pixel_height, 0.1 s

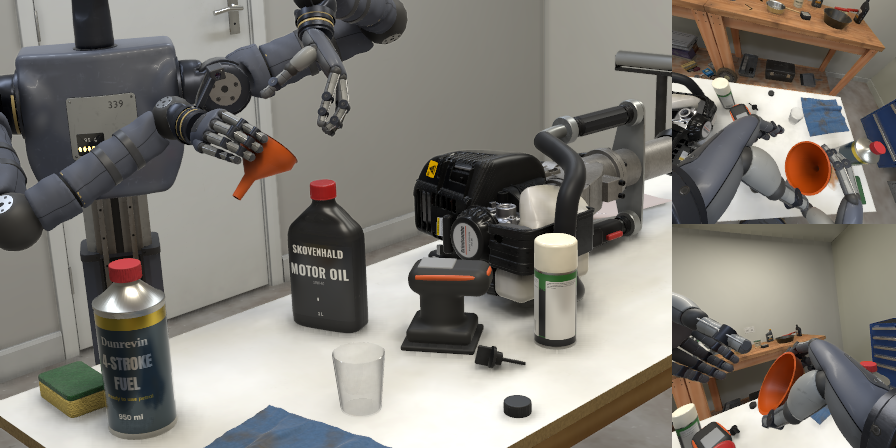R -134 413 1694, 82 45 -34, -8 -50 -86, 88, tips 15 -5 124, 21 99 125, 4 97 125, -12 93 122, -27 95 107. L -81 355 1726, -58 70 -42, -78 -34 52, 96, tips 15 12 123, 21 -102 125, 4 -106 125, -13 -107 122, -28 -104 102. Camera 740, -2 30 95, 100 5 0

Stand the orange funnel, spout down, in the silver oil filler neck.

R263148328500500500485t500506501i499495501m500500500r500501500l500500500 L283123362500498499500t500500500i500497499m500500500r500500500l500500500
